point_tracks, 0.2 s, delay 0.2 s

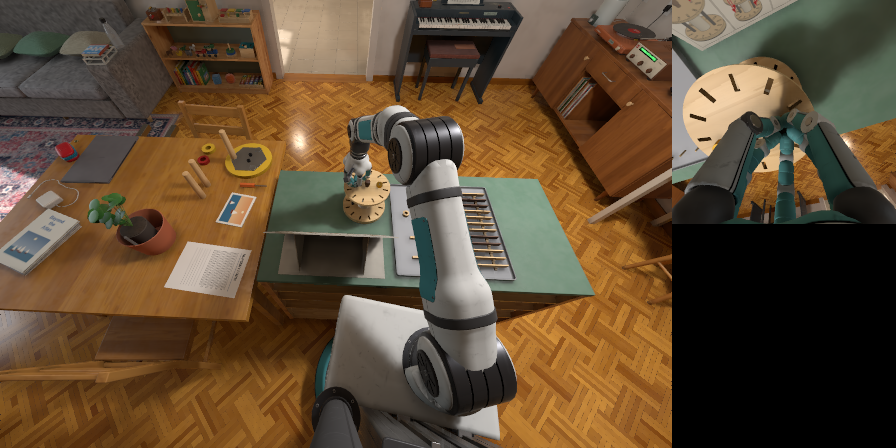R 77 -170 989, 0 50 87, -20 -85 49, 8, tips 0 -13 146, 11 -9 147, 10 6 145, -4 11 145, -14 1 147. Base. Camera 936, 0 -52 -86
0: (356.6, 159.0, 0.885)
1: (355.0, 183.3, 0.982)
2: (353.4, 178.0, 0.996)
3: (0.000, -0.013, 0.146)
4: (0.011, -0.009, 0.147)
5: (0.010, 0.006, 0.145)
6: (-0.004, 0.011, 0.145)
7: (-0.014, 0.001, 0.147)
base: (0.000, 0.000, 0.000)

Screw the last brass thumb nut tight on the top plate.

0: (356.5, 164.9, 0.905)
1: (353.1, 188.5, 1.001)
2: (355.5, 183.6, 1.015)
3: (0.000, -0.012, 0.147)
4: (0.011, -0.005, 0.147)
5: (0.008, 0.008, 0.146)
6: (-0.007, 0.011, 0.146)
7: (-0.012, -0.002, 0.147)
